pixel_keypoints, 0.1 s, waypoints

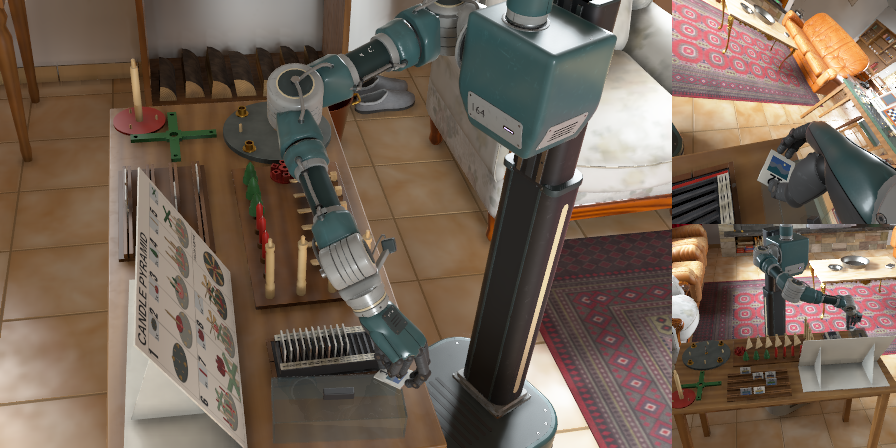R 102 241 1433, -6 77 63, 84 38 -39, 38, tips 15 20 124, 24 73 125, 6 73 125, -10 42 57, -22 41 52. Base. Camera 1155, 5 -78 -63

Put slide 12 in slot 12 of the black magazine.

R568635497548701496573722498t500506499i499496499m500496499r500500500l501499501 B500500500
